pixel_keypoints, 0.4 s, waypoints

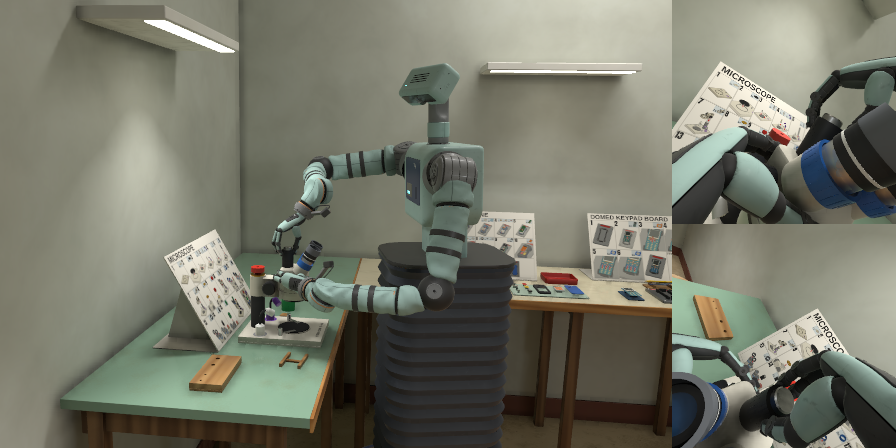R -143 81 1672, -2 98 18, -95 4 -32, 24, tips 11 20 104, 20 58 105, 3 55 105. L -125 153 1656, -1 -4 100, 99 14 2, 72, tips 12 4 105, 19 -82 106, 5 -79 107. Base. Camera 631, 2 -98 -17

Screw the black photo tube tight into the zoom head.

R451480498456539498445540499t501503499i500500500m500501500 L454585501470579501444574501t499471501i500514502m499520498 B500500500
